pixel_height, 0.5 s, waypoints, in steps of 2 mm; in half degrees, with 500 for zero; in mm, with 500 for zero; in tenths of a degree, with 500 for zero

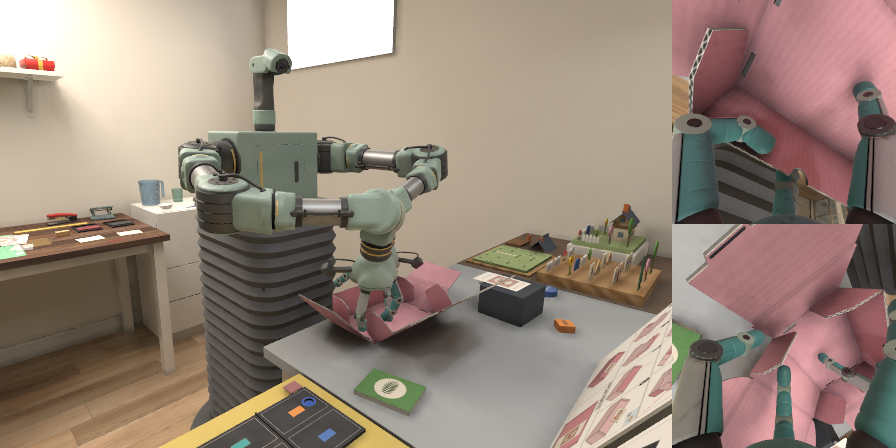R 70 369 762, -4 97 25, 41 -21 89, 102, tips 0 -34 146, 95 55 129, -29 17 146. L 104 407 949, -6 98 18, 27 18 -94, 65, tips 0 88 145, 17 -9 108, -13 -8 148. Base. Camera 1236, 0 22 97, 100 -1 0

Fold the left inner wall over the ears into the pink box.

R368315433500500500482t500516501i500500500m513493500 L375298411507500502485t500490504i500500500m509505496 B500500500
